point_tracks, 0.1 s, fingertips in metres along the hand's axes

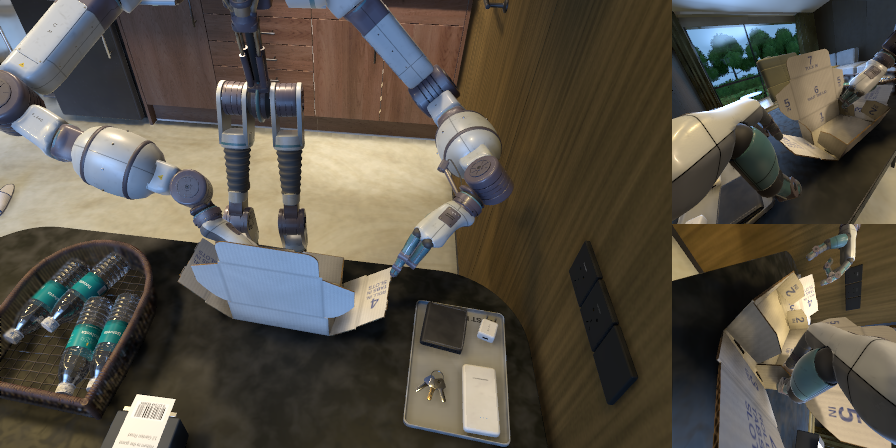R -229 155 1062, -11 99 8, 98 12 -13, 0, tips 21 50 152, 25 67 154, 9 56 78. L 156 82 1044, -46 69 56, 50 -32 81, 53, tips 21 -8 154, 21 -108 155, 8 -54 93. Base. Camera 910, 0 -72 -70
0: (239.7, 239.0, 1.053)
1: (230.5, 290.4, 1.063)
2: (238.8, 291.7, 1.060)
3 thumb: (0.021, 0.050, 0.152)
4 index: (0.025, 0.067, 0.154)
5 middle: (0.009, 0.056, 0.078)
10: (435.6, 222.5, 0.978)
11: (410.5, 253.5, 1.074)
12: (398.2, 265.8, 1.015)
13 thumb: (0.021, -0.008, 0.154)
14 index: (0.021, -0.108, 0.155)
15 middle: (0.008, -0.054, 0.093)
base: (0.000, 0.000, 0.000)

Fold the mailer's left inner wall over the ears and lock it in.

0: (239.8, 240.8, 1.055)
1: (230.4, 292.0, 1.066)
2: (238.8, 293.2, 1.063)
3 thumb: (0.029, 0.072, 0.143)
4 index: (0.029, 0.044, 0.144)
10: (436.8, 225.3, 0.983)
11: (411.7, 255.9, 1.079)
12: (399.5, 268.4, 1.020)
14 index: (0.021, -0.108, 0.154)
